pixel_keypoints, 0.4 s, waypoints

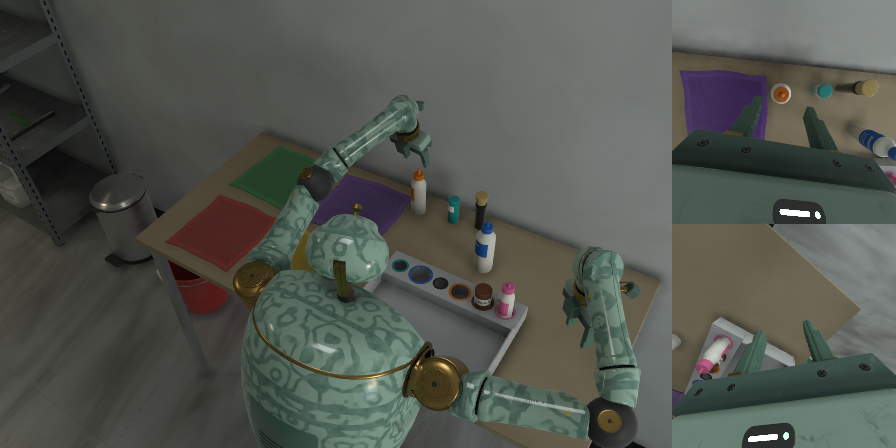R 528 234 1401, 8 71 70, 23 67 -71, 52. L 228 -187 1828, 29 48 83, 74 44 -51, 58. Base. Camera 1379, -8 -71 -70

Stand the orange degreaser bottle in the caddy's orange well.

R748614509 L571370507 B500500500
